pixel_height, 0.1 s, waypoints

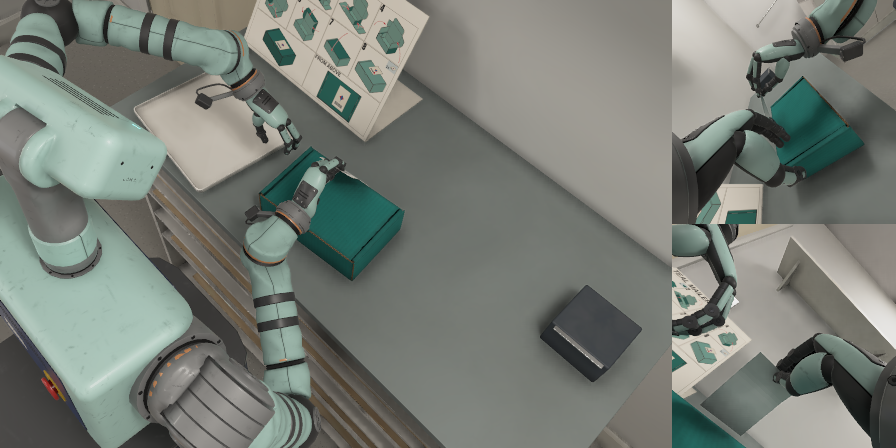R 37 941 704, 58 44 69, 28 -90 34, 0, tips 13 39 102, 18 44 105, 4 46 104. L -76 974 788, 8 100 -4, -87 9 49, 40, tips 13 -13 104, 18 -65 105, 3 -66 105. Base. Camera 1110, 3 85 53, 100 -4 0

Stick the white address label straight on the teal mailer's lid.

R322191135500500500500t505526484i497471480m500485490 L276143136500500500499t500499500i500500500m500500500 B500500500
